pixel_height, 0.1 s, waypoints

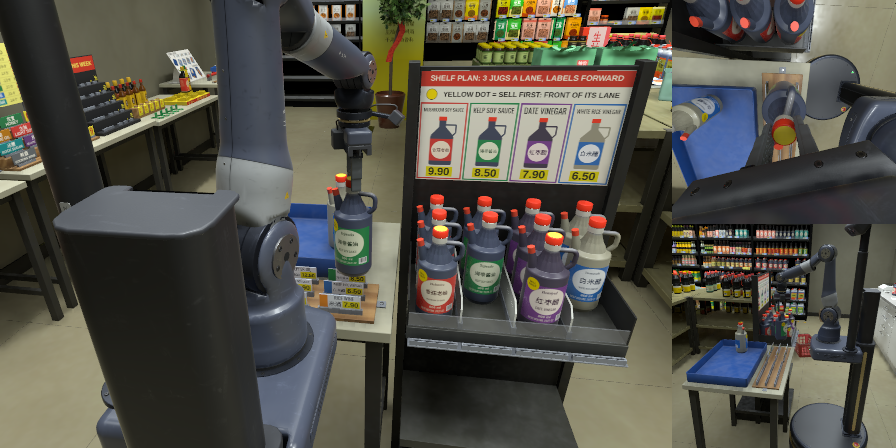R 31 329 879, -1 100 -1, 17 -1 -99, 30. Base. Camera 642, -1 44 90, 100 2 0

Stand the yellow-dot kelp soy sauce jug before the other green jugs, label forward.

R382200315499499500470 B500500500
